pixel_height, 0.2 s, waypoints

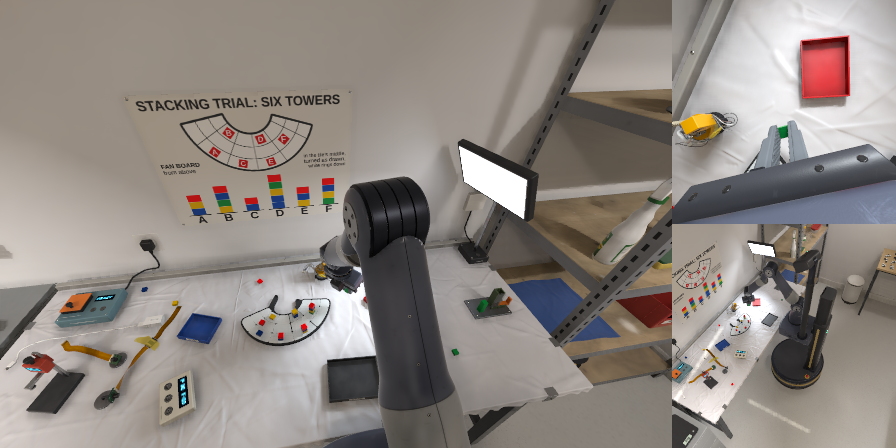R 39 682 535, 17 95 24, 81 1 -59, 14. Base. Head -8 38. Camera 758, 0 62 79, 100 0 0

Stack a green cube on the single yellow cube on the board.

R330290079500495500486
